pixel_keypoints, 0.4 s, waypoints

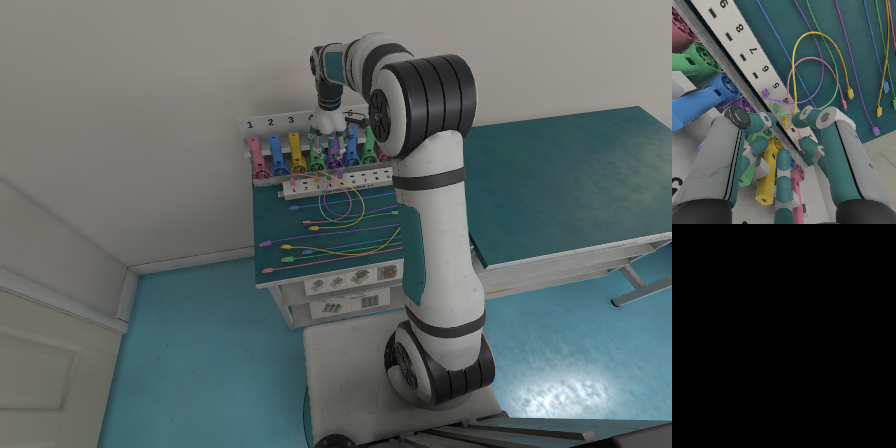R -17 -224 844, 0 57 82, -96 22 -15, 41, tips 0 -28 147, 27 -9 146, 16 23 147, -17 23 147, -27 -9 147. Base. Head -10 56. Camera 756, 0 -56 -83

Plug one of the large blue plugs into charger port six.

R533336506540392492518386516t500500500i500500500m500500500r500500500l500500500 B500500500
